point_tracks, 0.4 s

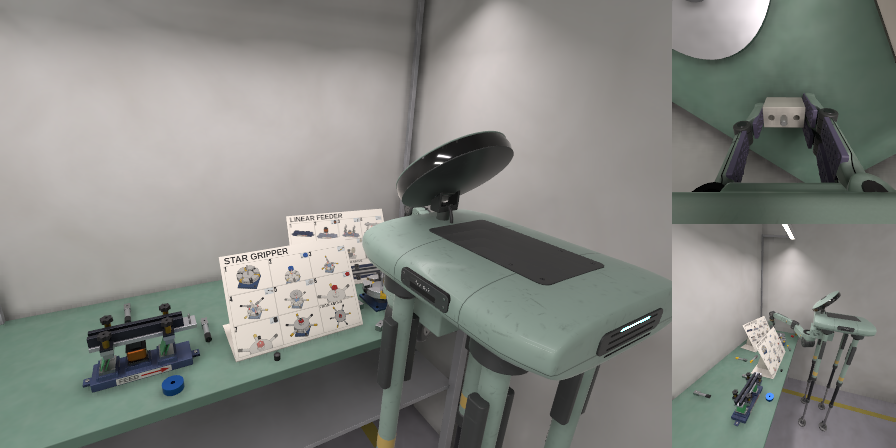R 334 162 1649, -3 94 33, -94 -14 32, 45. Base. Camera 1580, 3 -94 -33
0: (410.7, 234.0, 1.609)
1: (415.4, 259.7, 1.638)
2: (401.0, 257.3, 1.659)
base: (0.000, 0.000, 0.000)

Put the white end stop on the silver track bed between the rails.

0: (409.8, 227.4, 1.567)
1: (413.5, 252.7, 1.609)
2: (401.0, 250.5, 1.626)
